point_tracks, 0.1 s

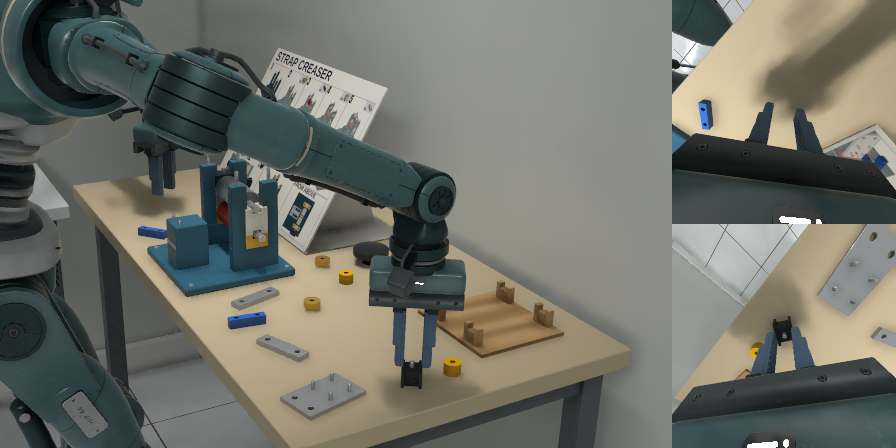R 94 160 1107, -2 94 35, -100 -5 7, 22. L -318 -71 1672, -2 94 35, 38 -32 87, 30. Base. Camera 576, 1 -94 -35
0: (417.0, 263.4, 1.065)
1: (429.3, 355.0, 1.105)
2: (395.1, 353.0, 1.108)
10: (159.2, 120.7, 1.630)
11: (169.8, 180.5, 1.693)
12: (155.1, 188.1, 1.650)
base: (0.000, 0.000, 0.000)

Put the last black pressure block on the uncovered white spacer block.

0: (416.9, 265.9, 1.066)
1: (420.4, 356.7, 1.107)
2: (403.7, 355.7, 1.109)
10: (159.1, 120.6, 1.630)
11: (169.7, 180.4, 1.694)
12: (155.1, 188.0, 1.650)
